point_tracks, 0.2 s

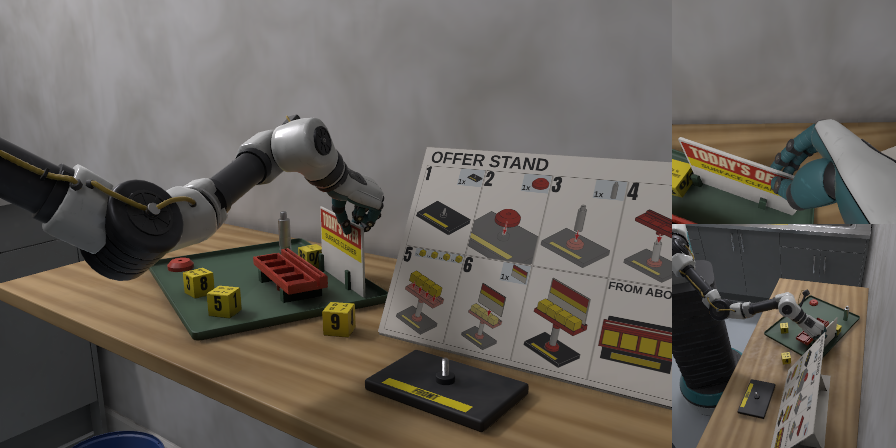R 29 5 1202, -8 77 63, 93 -18 33, 0, tips 15 38 124, 24 53 125, 6 53 125, -10 43 56, -22 42 51. Base. Camera 424, -4 -97 -25
0: (358.2, 168.8, 1.125)
1: (346.2, 226.6, 1.198)
2: (356.8, 224.6, 1.205)
3: (0.015, 0.038, 0.124)
4: (0.024, 0.053, 0.125)
5: (0.006, 0.053, 0.125)
6: (-0.010, 0.043, 0.056)
7: (-0.022, 0.042, 0.051)
base: (0.000, 0.000, 0.000)

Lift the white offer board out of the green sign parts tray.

0: (357.9, 169.1, 1.125)
1: (345.0, 227.1, 1.198)
2: (357.7, 224.7, 1.205)
3: (0.015, 0.035, 0.124)
4: (0.024, 0.056, 0.125)
5: (0.006, 0.056, 0.125)
6: (-0.011, 0.042, 0.056)
7: (-0.021, 0.041, 0.051)
